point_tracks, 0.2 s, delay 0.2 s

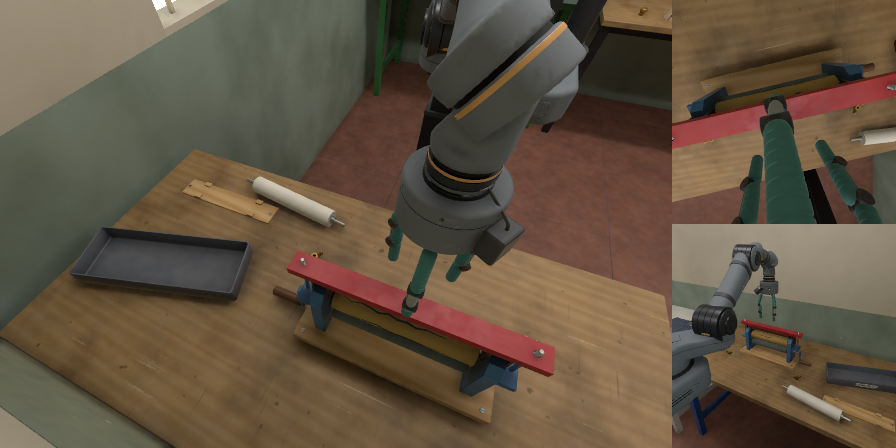R 116 76 449, 2 61 79, -99 9 -5, 85. Base. Camera 690, -2 -60 -80
0: (436.8, 225.7, 0.354)
1: (453.1, 273.2, 0.452)
2: (380.4, 280.8, 0.447)
base: (0.000, 0.000, 0.000)

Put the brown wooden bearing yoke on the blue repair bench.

0: (429.9, 246.0, 0.387)
1: (444.2, 286.4, 0.484)
2: (380.9, 293.2, 0.480)
